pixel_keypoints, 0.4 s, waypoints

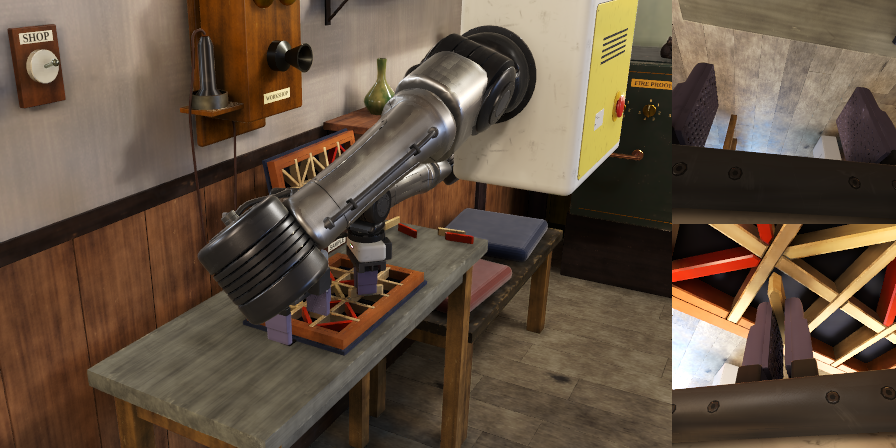R 57 121 1431, 1 94 35, -24 -34 91, 7. L -56 146 1121, 1 93 36, 52 -31 80, 94. Camera 668, -1 -94 -35

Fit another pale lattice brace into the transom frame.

R530513504530602506527595501 L460532500
